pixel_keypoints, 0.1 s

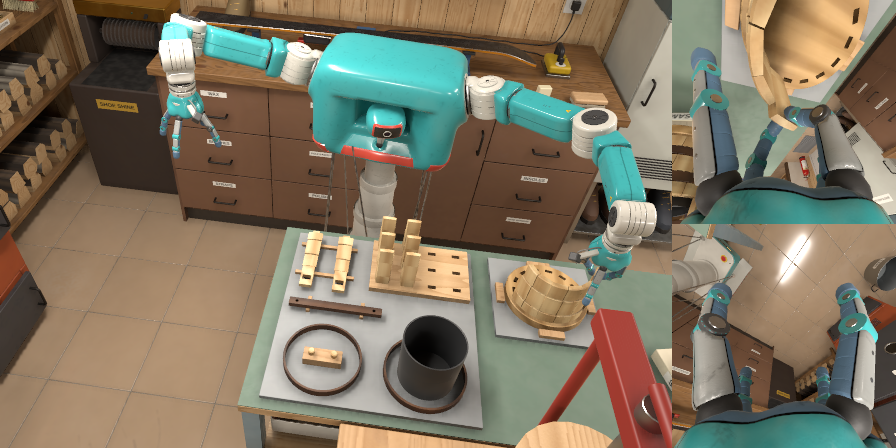R -357 -213 1320, -6 72 69, -96 -22 15, 126, tips 0 -73 123, 72 0 123, 0 72 123, -72 0 123. L 597 113 1231, 8 58 81, -85 -39 36, 5, tips 0 9 122, 85 0 118, 0 -9 121, -76 0 122. Base. Camera 1060, 5 -73 -69

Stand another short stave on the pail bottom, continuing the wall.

R348305500 L775532503754572502762577504t500477482i500500501m500533472r500500500
